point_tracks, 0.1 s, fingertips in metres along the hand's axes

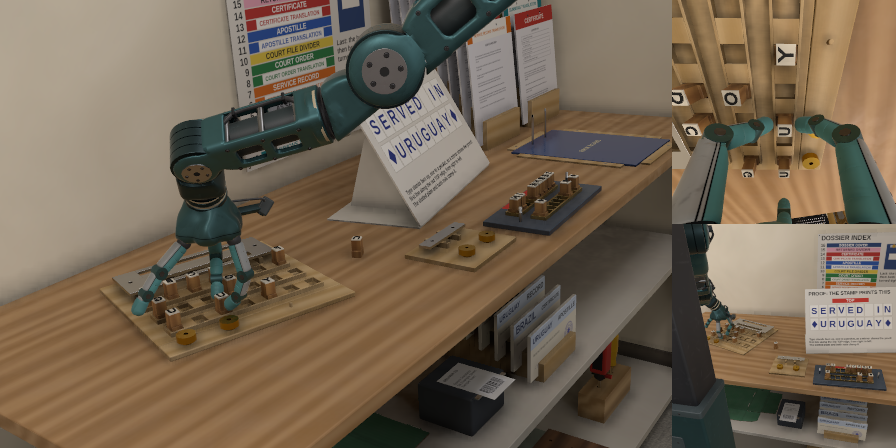R -173 106 1170, 4 95 31, 6 31 -95, 91, tips 0 -24 152, 20 12 152, -99 57 134. Base. Camera 519, -8 -94 -34
0: (207.5, 217.2, 1.133)
1: (217.6, 282.0, 1.223)
2: (211.7, 312.4, 1.118)
3 thumb: (0.000, -0.024, 0.152)
4 index: (0.020, 0.012, 0.152)
5 middle: (-0.099, 0.057, 0.134)
base: (0.000, 0.000, 0.000)

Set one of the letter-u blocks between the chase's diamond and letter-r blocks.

0: (207.5, 217.2, 1.133)
1: (217.5, 282.7, 1.220)
2: (211.9, 311.5, 1.120)
3 thumb: (0.000, -0.018, 0.152)
4 index: (0.015, 0.009, 0.151)
